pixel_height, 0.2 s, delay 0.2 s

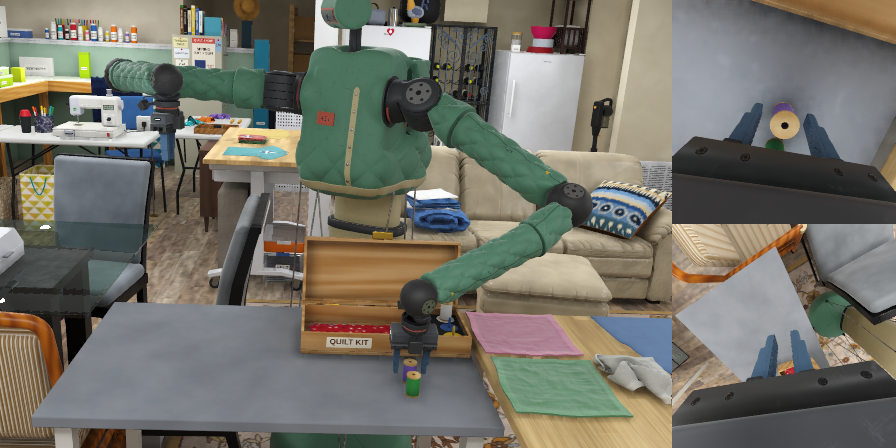R -455 363 1876, 0 100 0, 23 0 97, 20. L 219 798 1511, -1 98 21, 100 0 3, 58. Base. Camera 836, 1 28 96, 100 -5 0

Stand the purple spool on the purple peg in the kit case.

R167154473 L409366038500500500492 B500500500
